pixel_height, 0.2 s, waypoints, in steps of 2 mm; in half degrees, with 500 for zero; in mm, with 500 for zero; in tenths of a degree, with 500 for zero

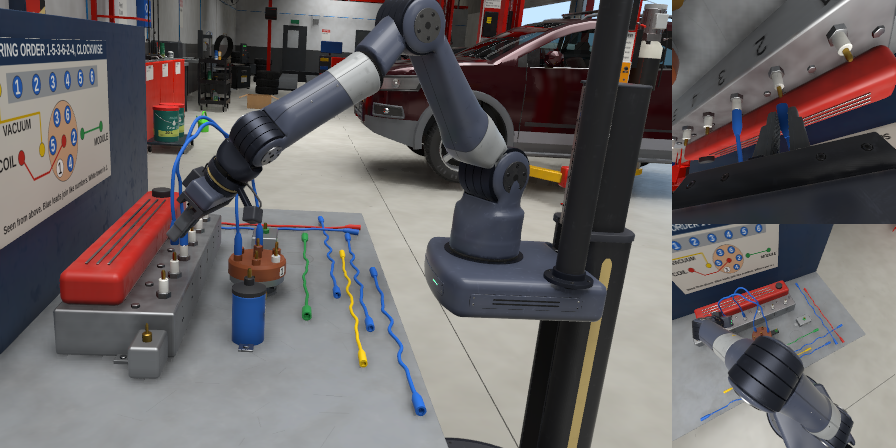R -249 314 1011, -61 77 19, -29 1 -96, 13. Base. Camera 1293, 2 27 96, 100 -6 0

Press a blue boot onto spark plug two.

R177234486500500500487 B500500500
